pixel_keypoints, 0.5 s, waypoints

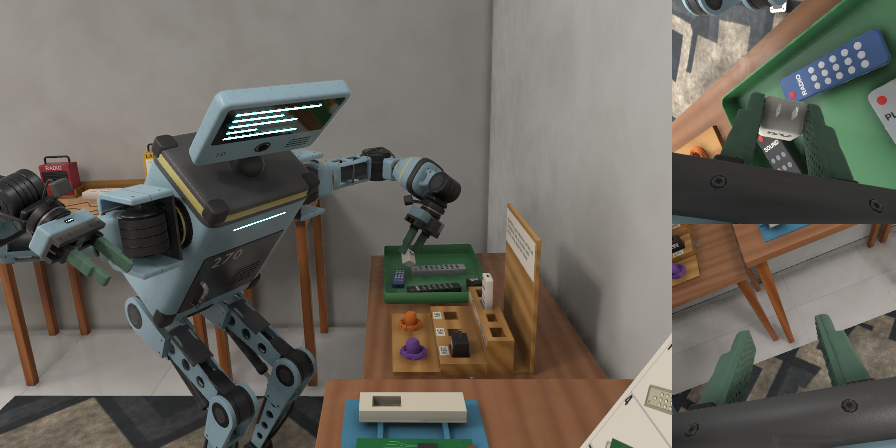R -366 77 933, 80 60 -5, -27 29 -92, 50. L 202 79 1589, -49 87 0, 67 37 65, 32. Base. Camera 643, -5 -96 -29

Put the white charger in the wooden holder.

L593498421591568414575561438 B500500500
